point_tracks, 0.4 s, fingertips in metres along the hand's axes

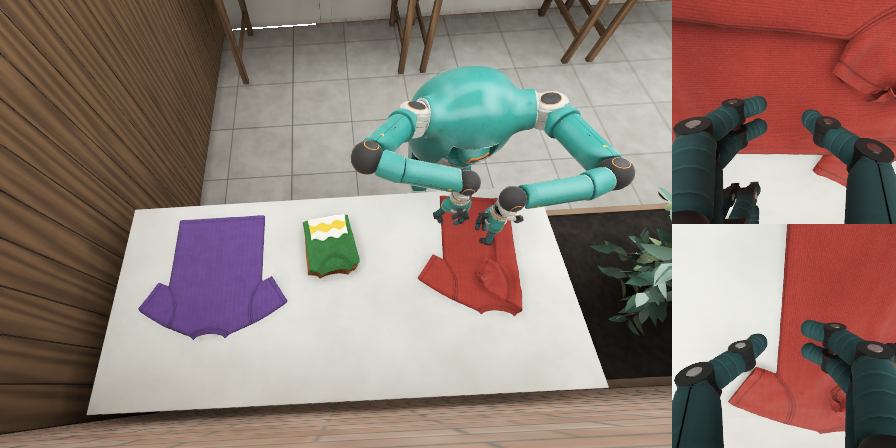R 393 -15 1180, 6 44 89, 100 -7 -3, 30, tips 0 -24 146, 12 23 147, -12 23 147. L 503 33 1164, 2 44 90, -11 89 -44, 31, tips 0 25 146, 12 -23 147, -12 -23 147. Base. Camera 1963, -4 -43 -90
0: (456.2, 201.7, 1.073)
1: (440.0, 219.3, 1.181)
2: (454.4, 218.4, 1.179)
3 thumb: (0.000, -0.024, 0.146)
4 index: (0.012, 0.023, 0.147)
5 middle: (-0.012, 0.023, 0.147)
10: (495.0, 216.5, 1.056)
11: (481.4, 239.2, 1.153)
12: (480.2, 225.9, 1.175)
13 thumb: (0.000, 0.025, 0.146)
14 index: (0.012, -0.023, 0.147)
15 middle: (-0.012, -0.023, 0.147)
base: (0.000, 0.000, 0.000)

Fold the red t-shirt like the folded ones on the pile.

0: (451.1, 209.1, 1.062)
1: (434.3, 226.2, 1.170)
2: (448.8, 225.5, 1.169)
5 middle: (-0.012, 0.024, 0.147)
10: (489.4, 209.7, 1.071)
11: (474.5, 232.1, 1.169)
12: (477.6, 220.0, 1.189)
